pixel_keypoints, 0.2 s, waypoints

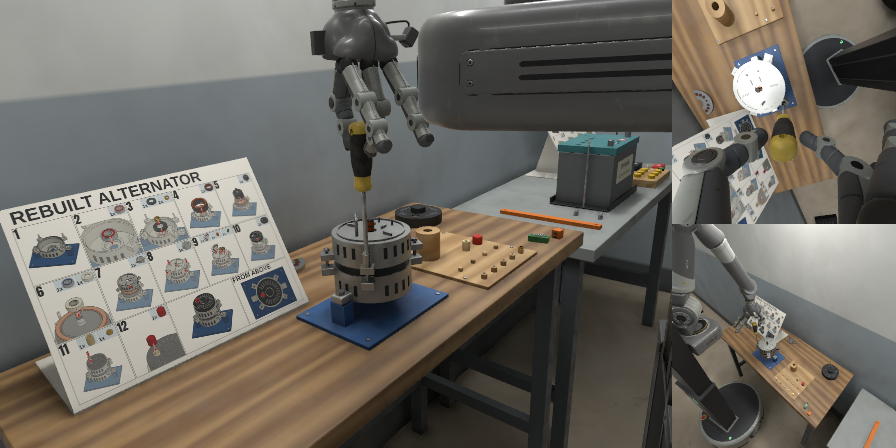R 36 -126 752, 7 95 32, 41 26 -87, 42, tips 0 -34 175, 30 124 157, 0 32 178, -30 124 157. Base. Camera 433, -7 -95 -31

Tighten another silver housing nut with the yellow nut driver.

R519244500517369491530374509t500511500i500500500m500488500r500500500 B500500500
